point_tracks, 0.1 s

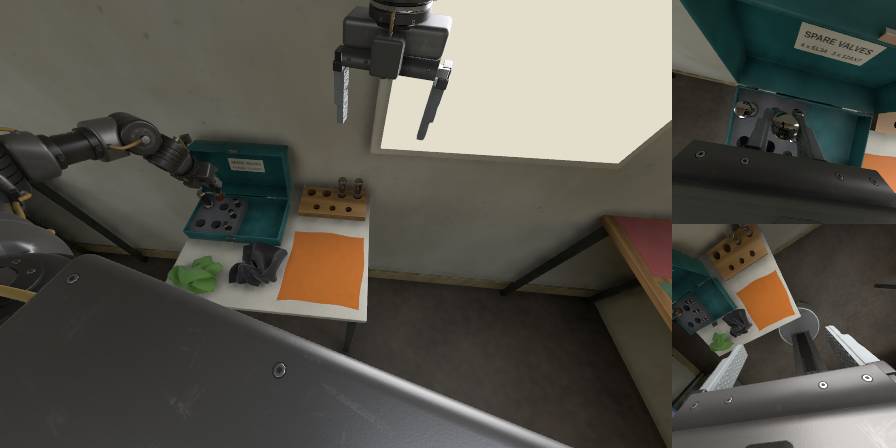R 66 -151 358, 0 57 82, 94 28 -20, 110. L -405 -134 801, 5 18 98, 100 8 -6, 31. Base. Head 20 55. Camera 740, 0 -57 -82
0: (397.3, 16.0, 0.260)
1: (338.4, 111.3, 0.371)
2: (425.2, 128.8, 0.346)
10: (188.3, 167.6, 0.683)
11: (219.2, 182.7, 0.800)
12: (204.0, 181.7, 0.803)
base: (0.000, 0.000, 0.000)
head: (0.348, 0.959)

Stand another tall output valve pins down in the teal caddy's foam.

0: (397.6, 16.1, 0.260)
1: (338.7, 111.4, 0.371)
2: (425.4, 128.8, 0.346)
10: (189.4, 170.8, 0.696)
11: (219.2, 185.3, 0.812)
12: (204.9, 184.3, 0.815)
head: (0.350, 0.958)
